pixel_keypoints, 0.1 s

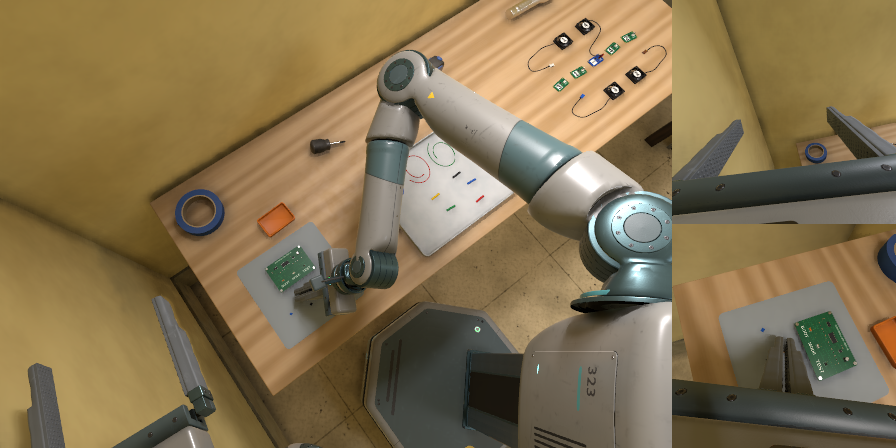R -78 160 960, -57 31 76, -14 -95 28, 4. L -254 130 463, -50 -69 52, 86 -48 19, 128. Camera 997, 3 -29 -96

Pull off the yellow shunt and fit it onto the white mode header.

R492588478462602485462590483 L296832500331623500203730500
